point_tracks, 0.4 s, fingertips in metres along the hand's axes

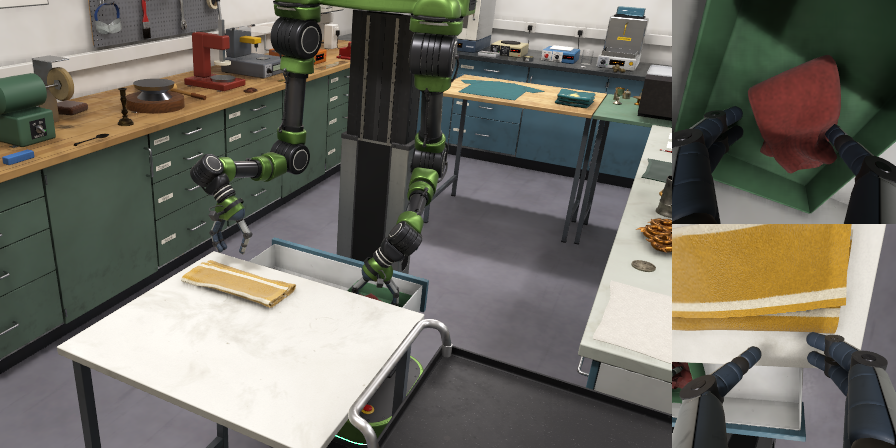R -304 68 1907, 1 96 28, -92 -11 39, 50, tips 0 -34 145, 12 33 147, -12 33 146. L 116 240 1940, -4 91 41, -100 -6 3, 91, tips 0 55 145, 12 -53 147, -12 -53 147. Base. Camera 1045, 4 -91 -41
0: (228.8, 206.7, 1.873)
1: (241.3, 247.8, 1.893)
2: (220.9, 244.9, 1.920)
3 thumb: (0.000, -0.034, 0.145)
4 index: (0.012, 0.033, 0.147)
5 middle: (-0.012, 0.033, 0.146)
10: (376.6, 267.9, 1.891)
11: (355.3, 302.3, 1.941)
12: (392.4, 304.7, 1.938)
13 thumb: (0.000, 0.055, 0.145)
14 index: (0.012, -0.053, 0.147)
15 middle: (-0.012, -0.053, 0.147)
base: (0.000, 0.000, 0.000)

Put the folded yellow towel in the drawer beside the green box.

0: (197.0, 213.6, 1.835)
1: (213.8, 254.1, 1.857)
2: (194.5, 252.1, 1.890)
10: (378.0, 234.9, 1.846)
11: (356.2, 271.0, 1.897)
12: (394.1, 273.3, 1.894)
15 middle: (-0.012, -0.054, 0.147)
